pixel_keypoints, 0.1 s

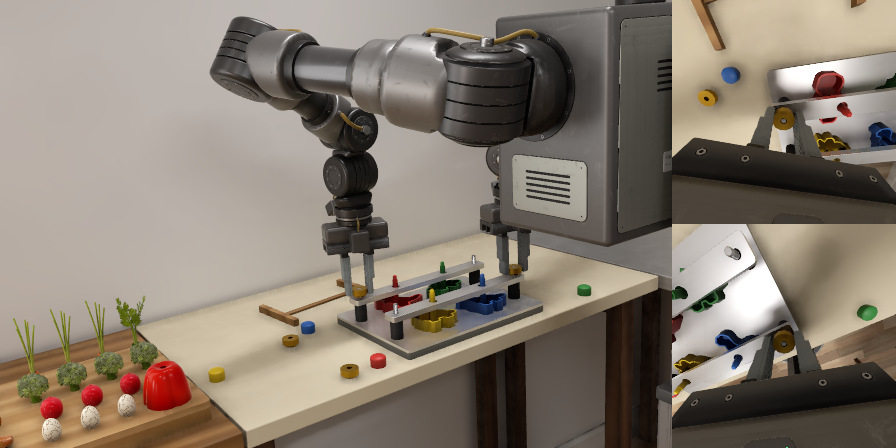R 331 78 1348, 8 97 24, 95 -15 29, 29. L 41 114 1300, 8 97 25, 98 -12 17, 27. Base. Camera 1347, -8 -97 -24

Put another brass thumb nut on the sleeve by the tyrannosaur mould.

R674468500665562508686561493 L516499498531595491511594506 B500500500
